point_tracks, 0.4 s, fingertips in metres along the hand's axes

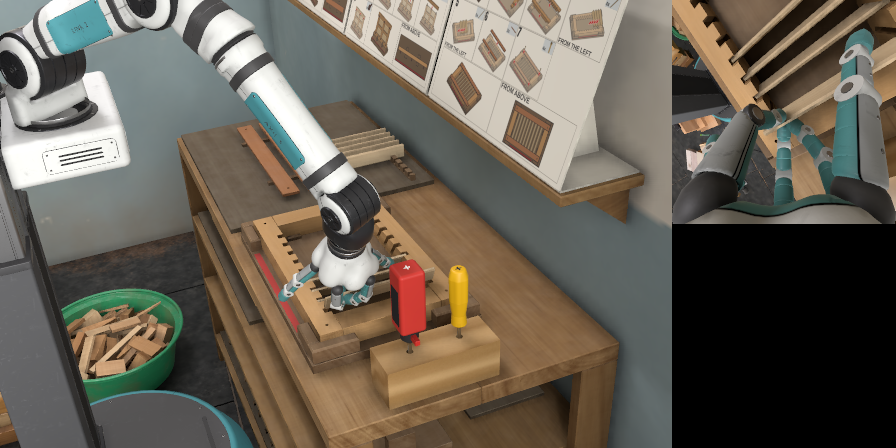R 11 118 1375, -3 58 81, 35 77 -53, 3, tips 0 -9 145, 97 -32 142, 6 8 146, -6 8 146, -94 -30 144. Base. Camera 882, -8 -86 -50
0: (344.8, 254.0, 1.277)
1: (339.4, 287.9, 1.381)
2: (344.2, 298.9, 1.369)
3 thumb: (0.000, -0.009, 0.145)
4 index: (0.097, -0.032, 0.142)
5 middle: (0.006, 0.008, 0.146)
6 ring: (-0.006, 0.008, 0.146)
7 little: (-0.094, -0.030, 0.144)
base: (0.000, 0.000, 0.000)

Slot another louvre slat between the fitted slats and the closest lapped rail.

0: (343.9, 260.4, 1.290)
1: (337.0, 289.7, 1.398)
2: (344.7, 307.3, 1.379)
3 thumb: (0.000, 0.018, 0.124)
4 index: (0.101, -0.033, 0.140)
5 middle: (-0.009, -0.013, 0.128)
6 ring: (0.009, -0.012, 0.129)
